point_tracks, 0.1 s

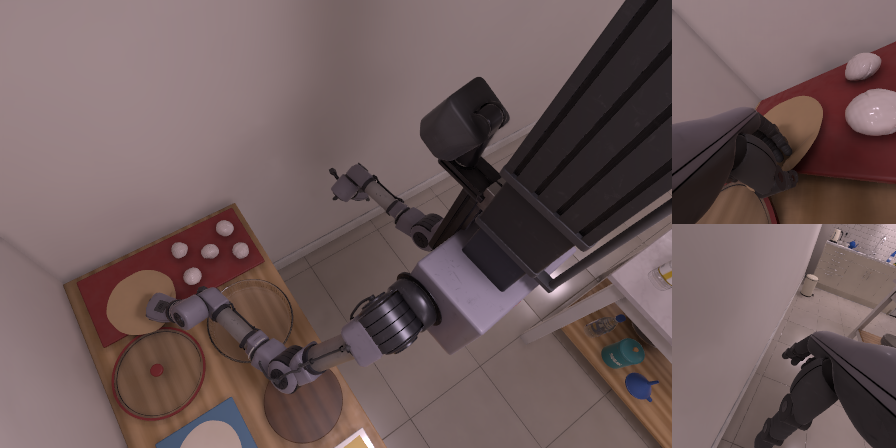R 48 -118 1678, -32 25 91, 85 -35 39, 96, tips 15 -12 123, 26 105 124, 5 106 125, -16 106 122, -40 102 103. L -518 263 1354, -20 42 89, 91 42 0, 20, tips 15 -29 124, 22 -65 125, 5 -64 125, -11 -40 66, -27 -38 60. Base. Camera 2242, 8 -47 -88
0: (359.3, 181.5, 1.568)
1: (334.7, 196.9, 1.655)
2: (360.2, 187.1, 1.701)
3: (0.015, -0.012, 0.123)
4: (0.026, 0.105, 0.124)
5: (0.005, 0.106, 0.125)
6: (-0.016, 0.106, 0.122)
7: (-0.040, 0.102, 0.103)
10: (160.7, 297.9, 1.247)
11: (172.7, 311.1, 1.354)
12: (160.9, 305.6, 1.354)
13: (0.015, -0.029, 0.124)
14: (0.022, -0.065, 0.125)
15: (0.005, -0.064, 0.125)
16: (-0.011, -0.040, 0.066)
17: (-0.027, -0.038, 0.060)
base: (0.000, 0.000, 0.000)

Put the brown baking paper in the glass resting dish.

0: (359.5, 181.5, 1.568)
1: (334.9, 197.0, 1.655)
2: (360.3, 187.2, 1.701)
10: (160.4, 298.0, 1.249)
11: (172.4, 311.2, 1.355)
12: (162.8, 306.7, 1.356)
13: (0.015, -0.033, 0.124)
14: (0.022, -0.060, 0.125)
15: (0.005, -0.060, 0.125)
16: (-0.011, -0.040, 0.067)
17: (-0.027, -0.038, 0.059)
